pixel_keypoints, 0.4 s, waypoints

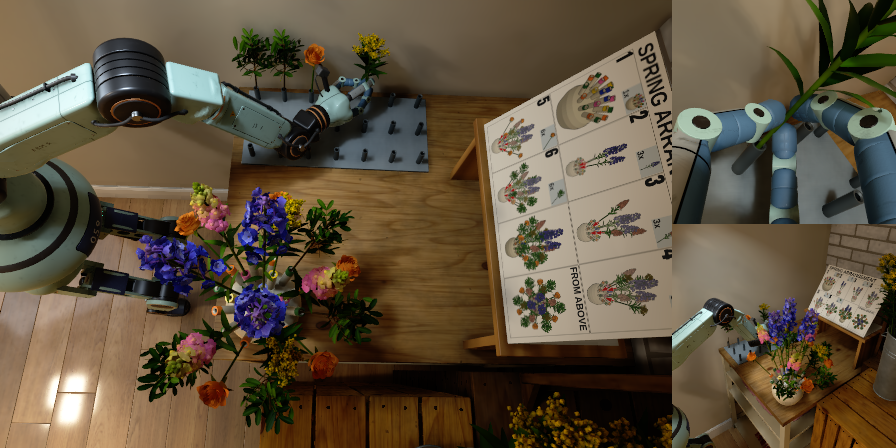R 72 -333 1029, 70 -59 40, 70 68 -23, 8, tips 0 -7 144, 11 7 146, -13 8 147. Base. Camera 955, 4 -32 -95

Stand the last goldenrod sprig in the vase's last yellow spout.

R493310452527269454533276455t500507496i497493497m502494498 B500500500
